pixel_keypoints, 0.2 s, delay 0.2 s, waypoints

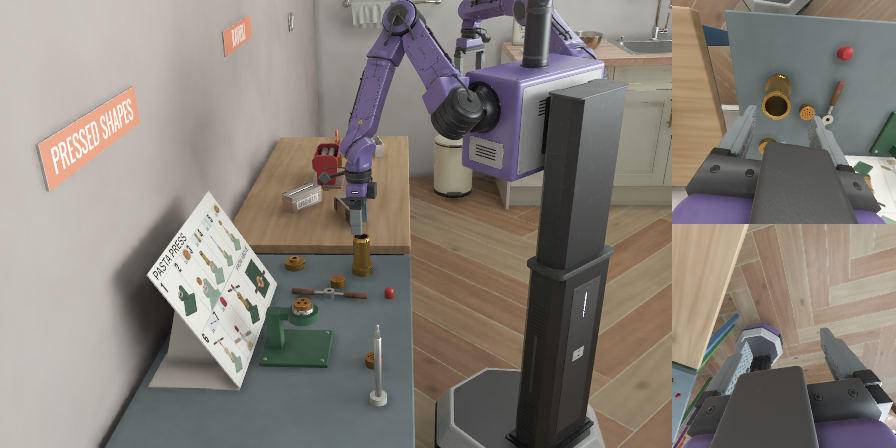R 470 -534 2310, 4 91 42, 80 -28 53, 94. L 62 -1 1728, 4 91 41, -22 41 -89, 72. Base. Camera 873, -4 -91 -42

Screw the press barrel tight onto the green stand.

R632222500 L522438508522512508525490508 B500500500
